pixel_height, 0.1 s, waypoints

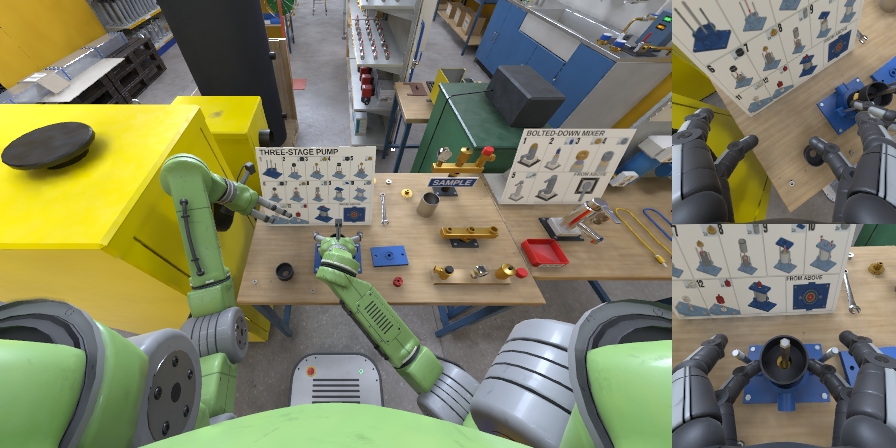R 5 616 371, 0 69 73, 100 0 -1, 124, tips 18 -71 146, 18 70 146, -18 34 147, -18 -34 147. L -213 518 423, 29 86 41, 82 0 -57, 126, tips 18 85 141, 18 -84 142, -18 -39 147, -18 39 147. Base. Head 0 55. Camera 749, 0 82 57, 100 0 0

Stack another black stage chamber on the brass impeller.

R337241119500500500500t500500500i500499500m500490499r500510498 L264206231500500500499t500501500i500499500m500500500r500500500 B500500500 E499499
